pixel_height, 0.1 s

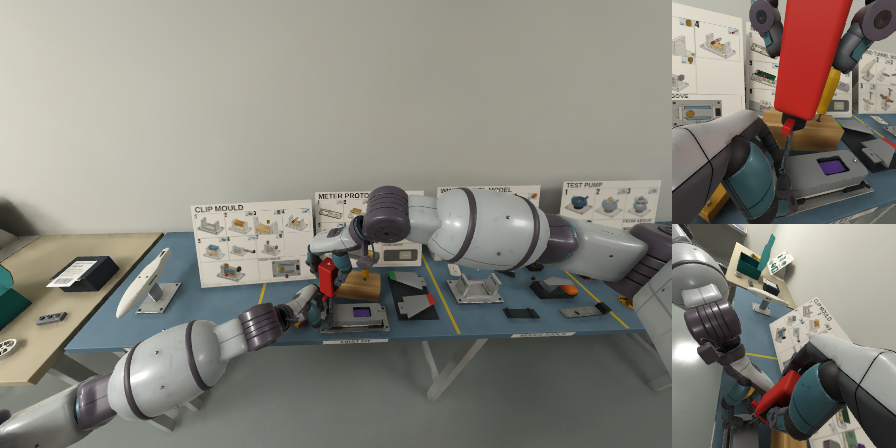R -18 460 386, -1 100 3, -88 -2 47, 35, tips 27 29 153, 29 86 154, 5 84 154. L -16 643 386, 64 76 4, 3 2 -100, 10, tips 25 -37 133, 26 -81 135, 9 -54 93. Base. Camera 689, 0 61 79, 100 0 0

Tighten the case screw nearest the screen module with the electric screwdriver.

R328274224500500500485t503534489i500478493m500489496 L330312041500500500504t496504502i500499501m499500500 B500500500
